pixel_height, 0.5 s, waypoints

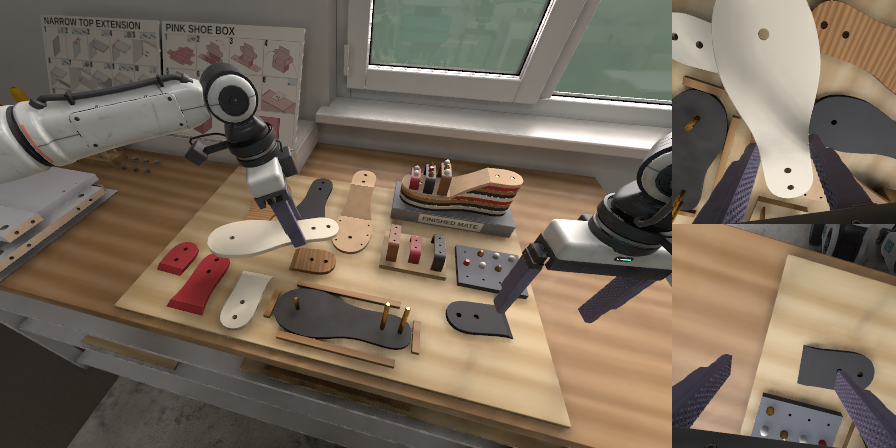R 327 402 223, 0 100 0, -99 0 12, 119. L -77 383 381, 22 97 5, -24 1 97, 57. Base. Camera 481, 0 70 71, 100 0 0

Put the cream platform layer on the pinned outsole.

R544307079 L366291117501556492490
